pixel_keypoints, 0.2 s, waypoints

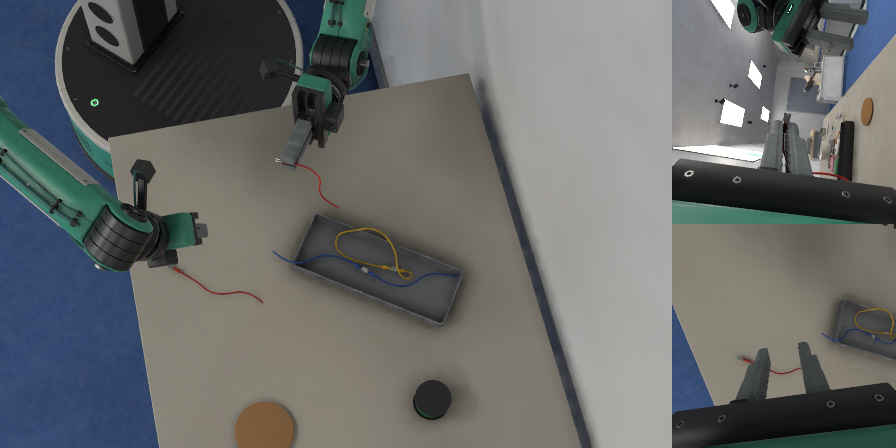R -221 14 1678, 32 -2 95, 93 -16 -32, 32. L -67 -96 1649, -34 78 -53, 4 57 82, 4. Camera 1703, 4 -37 -93

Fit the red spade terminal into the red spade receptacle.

R318511505333533503363512508 L482314500454408499453395501
